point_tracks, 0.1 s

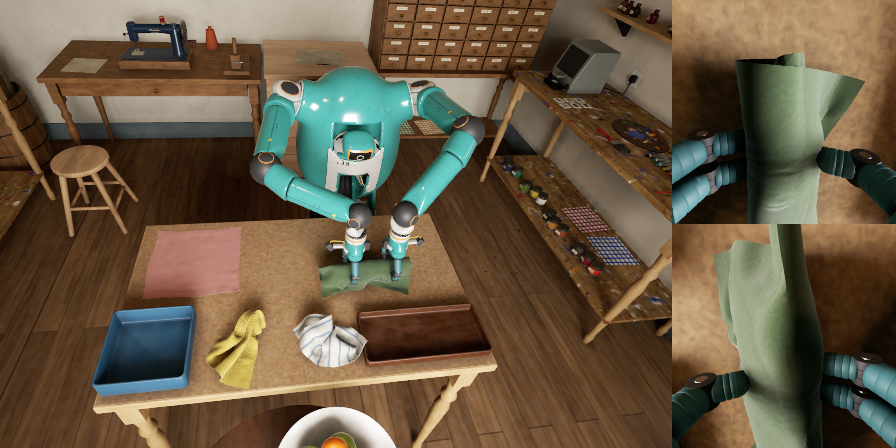R 45 148 1232, -6 72 69, -13 -69 71, 48, tips 0 -33 131, 12 32 132, -12 32 132. L 171 141 1252, -9 72 69, 14 69 -71, 45, tips 0 32 130, 12 -31 132, -12 -31 132. Base. Camera 1000, 7 -72 -69
0: (353.3, 244.0, 1.149)
1: (351.3, 278.9, 1.208)
2: (347.9, 262.1, 1.256)
3: (0.000, -0.033, 0.131)
4: (0.012, 0.032, 0.132)
5: (-0.012, 0.032, 0.132)
10: (396.2, 241.4, 1.170)
11: (391.4, 275.5, 1.229)
12: (386.5, 259.6, 1.275)
13: (0.000, 0.032, 0.130)
14: (0.012, -0.031, 0.132)
15: (-0.012, -0.031, 0.132)
base: (0.000, 0.000, 0.000)

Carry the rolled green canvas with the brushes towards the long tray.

0: (353.5, 243.9, 1.149)
1: (351.0, 277.0, 1.213)
2: (348.4, 263.8, 1.251)
3: (0.000, -0.028, 0.129)
4: (0.012, 0.028, 0.131)
5: (-0.012, 0.028, 0.132)
10: (396.3, 241.3, 1.170)
11: (390.8, 273.7, 1.234)
12: (387.1, 261.3, 1.270)
13: (0.000, 0.028, 0.129)
14: (0.012, -0.028, 0.131)
15: (-0.012, -0.028, 0.131)
base: (0.001, 0.005, 0.000)
